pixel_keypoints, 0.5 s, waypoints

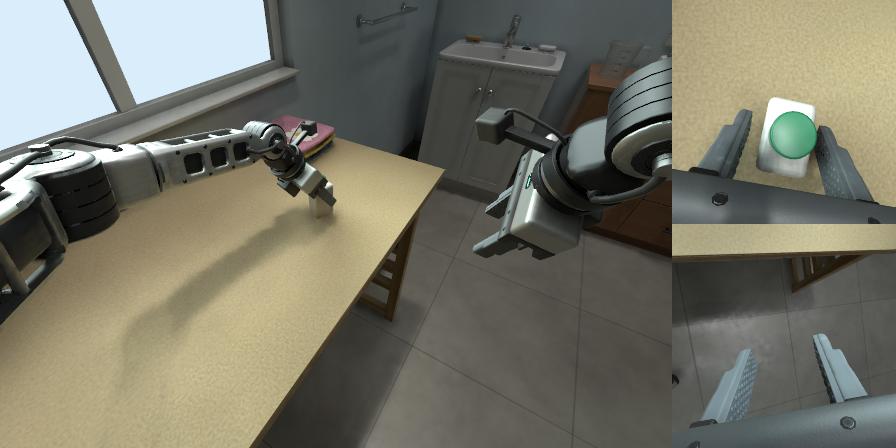R 199 7 394, -9 36 93, 44 -83 36, 50. L -33 -68 700, 44 36 82, 65 51 -57, 55. Base. Head 12 42. Camera 472, 0 -74 -67

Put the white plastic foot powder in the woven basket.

R726440500646541500660473500 L456414499494464503476444497 B500500500 E499500
